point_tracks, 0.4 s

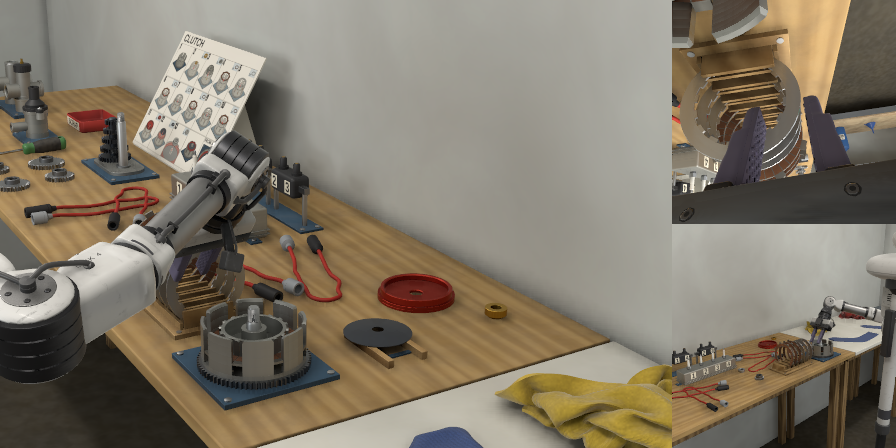R -202 61 1430, -36 60 71, -80 20 -57, 31. Base. Camera 648, 1 -94 -33
0: (212.9, 214.1, 1.345)
1: (205.3, 262.8, 1.445)
2: (172.9, 271.0, 1.416)
base: (0.000, 0.000, 0.000)

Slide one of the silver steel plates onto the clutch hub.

0: (218.8, 221.7, 1.351)
1: (201.6, 269.3, 1.448)
2: (168.0, 269.7, 1.420)
